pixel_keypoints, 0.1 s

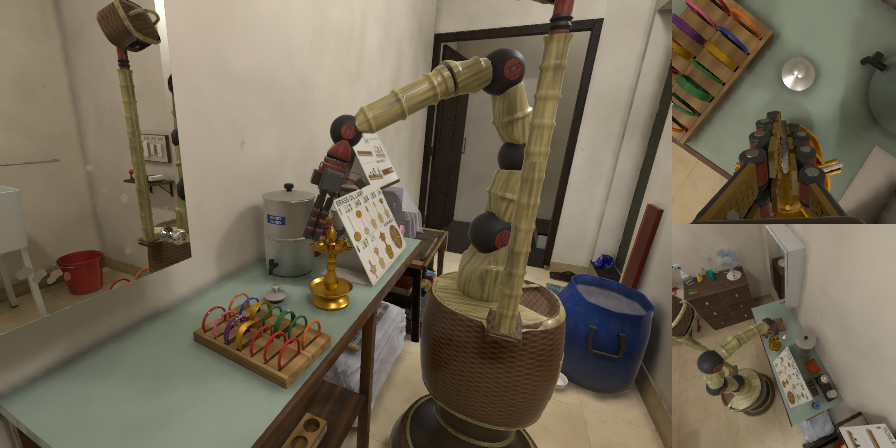R -64 22 913, -33 92 23, -16 -29 94, 4. Base. Camera 501, 2 -96 -29

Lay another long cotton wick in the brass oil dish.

R489448502476511506475509498
